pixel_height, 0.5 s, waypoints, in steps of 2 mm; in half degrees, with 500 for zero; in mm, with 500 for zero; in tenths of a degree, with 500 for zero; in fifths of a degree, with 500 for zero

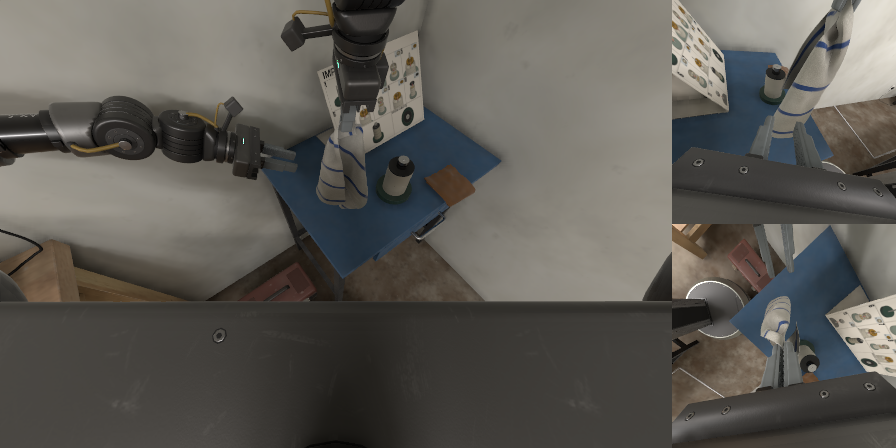R 19 280 361, -8 99 12, -15 -13 98, 3. L -106 396 377, 87 47 16, 18 0 -98, 28. Base. Head 0 62. Camera 1441, 0 88 47, 100 0 0

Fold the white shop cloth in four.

R345122580503459494501 L295155526500500497499 B500500499
